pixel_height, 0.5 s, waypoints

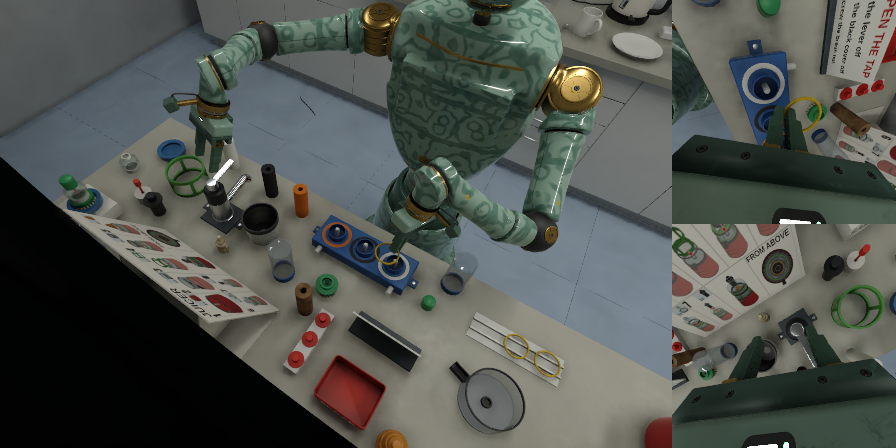R -290 650 627, -29 92 -26, -63 3 78, 60. L 163 760 459, -26 95 -17, -75 -31 -58, 4. Base. Camera 898, 2 82 57, 100 -3 0

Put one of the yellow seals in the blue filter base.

R206158248 L359223111500512500496 B500500500
